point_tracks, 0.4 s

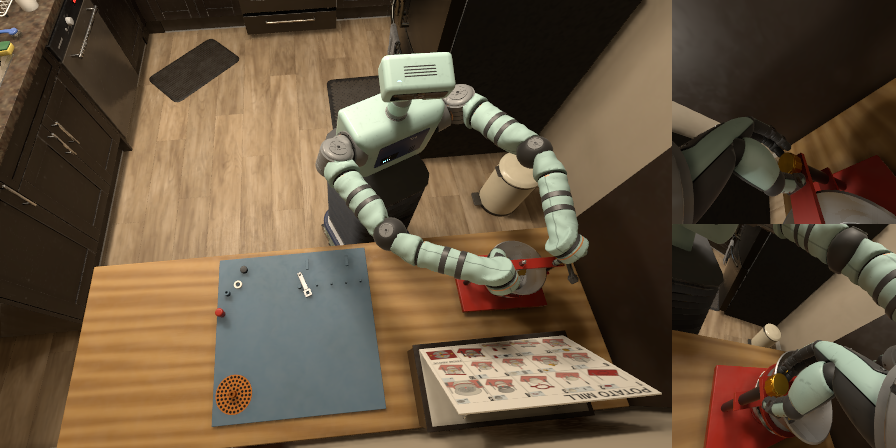R 439 121 1040, 1 43 90, 61 -72 33, 33, tips 13 16 104, 17 62 105, 3 62 105. L 664 107 1043, 1 43 90, -94 32 -14, 34, tips 13 -16 104, 18 -63 106, 3 -62 105. Base. Camera 1207, -1 -43 -90
0: (502.3, 249.8, 0.931)
1: (480.9, 271.5, 1.031)
2: (489.5, 257.7, 1.048)
3: (0.013, 0.016, 0.104)
4: (0.017, 0.062, 0.105)
5: (0.003, 0.062, 0.105)
10: (587.5, 244.1, 0.934)
11: (554.0, 262.5, 1.039)
12: (569.6, 256.3, 1.047)
13: (0.013, -0.016, 0.104)
14: (0.018, -0.063, 0.106)
15: (0.003, -0.062, 0.105)
base: (0.000, 0.000, 0.000)

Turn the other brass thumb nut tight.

0: (502.0, 250.0, 0.931)
1: (480.0, 269.0, 1.034)
2: (489.7, 260.2, 1.045)
3: (0.013, 0.022, 0.104)
4: (0.017, 0.057, 0.105)
5: (0.003, 0.057, 0.105)
10: (587.5, 244.3, 0.935)
11: (554.5, 260.4, 1.042)
12: (568.7, 258.5, 1.044)
13: (0.013, -0.020, 0.104)
14: (0.018, -0.056, 0.106)
15: (0.003, -0.057, 0.105)
